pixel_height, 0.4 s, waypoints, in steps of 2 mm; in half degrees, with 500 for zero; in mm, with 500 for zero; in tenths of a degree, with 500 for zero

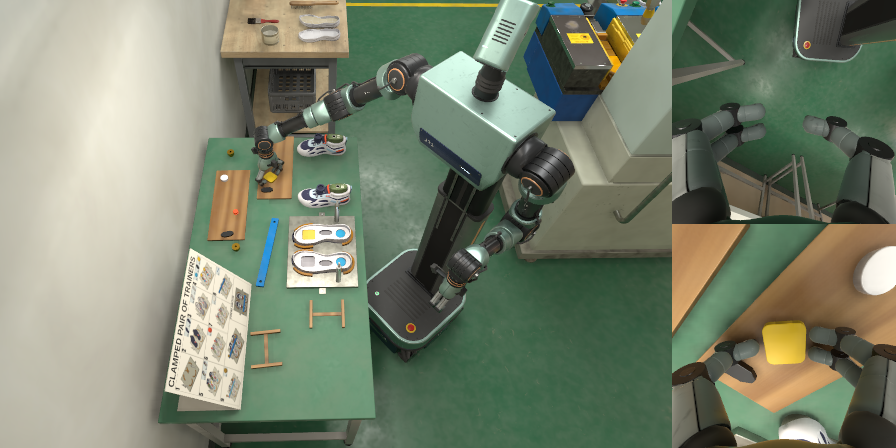R -244 1454 1164, 0 100 0, 61 0 79, 49, tips 0 -34 131, 12 33 132, -12 32 132. L 368 1301 562, 0 100 0, 75 0 66, 36, tips 0 28 129, 12 -26 130, -12 -26 130. Base. Camera 2323, 2 84 54, 100 -2 0

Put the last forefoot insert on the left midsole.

R270177433500500500483t500508499i500493499m500493499 L444299511500500500499t500501499i500500500m500500500 B500500500
